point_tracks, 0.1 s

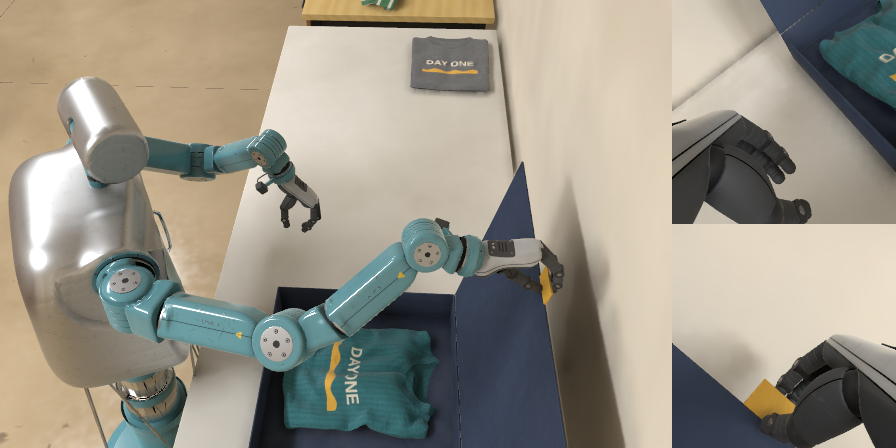R 339 96 1172, 61 59 53, 79 -39 -48, 11, tips 15 34 125, 21 62 125, 4 57 126. L -97 2 1763, -22 76 61, -97 -16 -16, 28, tips 15 -25 124, 21 -68 125, 4 -69 125. Base. Camera 1434, -3 -71 -71
0: (507.2, 239.6, 1.109)
1: (534.3, 285.4, 1.179)
2: (551.9, 278.8, 1.164)
3: (0.015, 0.034, 0.125)
4: (0.021, 0.062, 0.125)
5: (0.004, 0.057, 0.126)
10: (305.0, 185.2, 1.689)
11: (285.5, 222.2, 1.759)
12: (305.0, 225.4, 1.766)
13: (0.015, -0.025, 0.124)
14: (0.021, -0.068, 0.125)
15: (0.004, -0.069, 0.125)
base: (0.000, 0.000, 0.000)

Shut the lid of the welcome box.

0: (507.2, 239.6, 1.109)
1: (537.4, 284.3, 1.177)
2: (548.7, 280.0, 1.167)
3: (0.016, 0.044, 0.121)
4: (0.020, 0.054, 0.123)
5: (0.004, 0.052, 0.123)
10: (305.0, 185.2, 1.689)
11: (285.6, 222.2, 1.759)
12: (305.0, 225.4, 1.767)
15: (0.003, -0.069, 0.125)
